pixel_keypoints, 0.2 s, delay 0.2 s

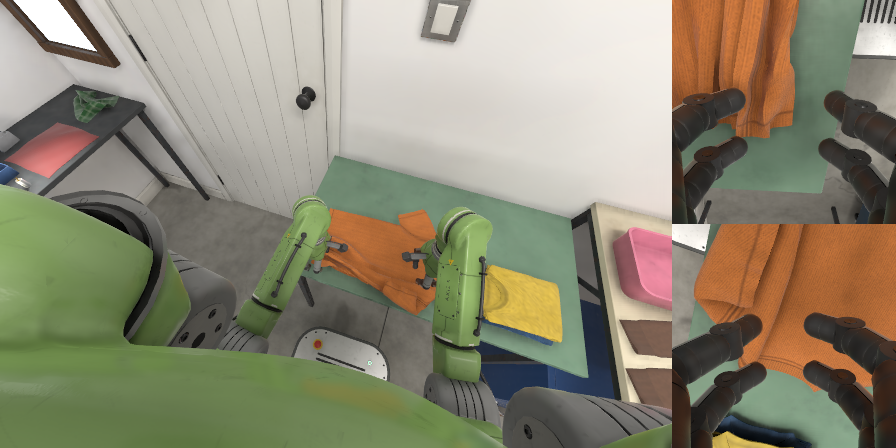R 248 137 701, 0 49 87, -5 -87 49, 26, tips 19 -21 147, 18 21 146, -18 21 147, -18 -21 147. L -57 104 779, 0 49 87, -30 83 -47, 50, tips 18 33 147, 18 -33 147, -18 -33 146, -18 33 147. Base. Camera 1564, 0 -49 -87

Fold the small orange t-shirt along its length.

R601537512590571513583553506t500500500i500500500m500500500r500500500 L478520493478558497485533491t500500500i500500500m500500500r500500500 B500500500
